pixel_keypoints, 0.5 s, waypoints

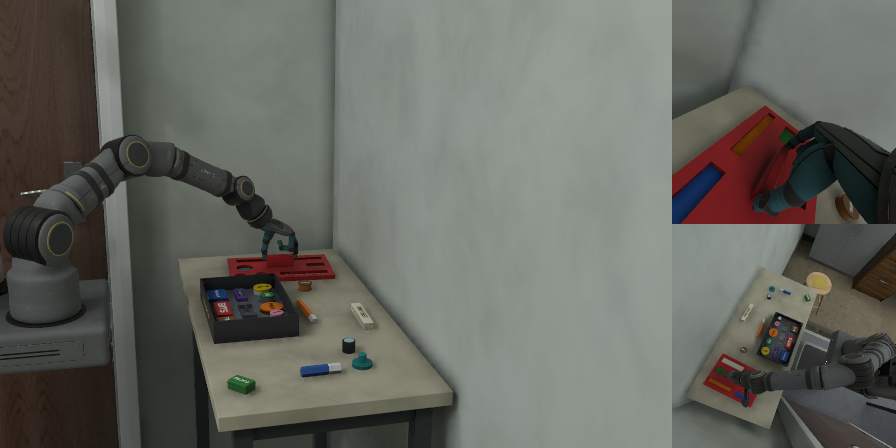R -139 78 2124, -5 88 46, 98 -3 17, 43, tips 13 1 105, 13 76 105, 5 37 59. Base. Camera 703, 1 -96 -28

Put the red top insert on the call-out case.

R444452479431519478450516480t501519500i501481499m500500496
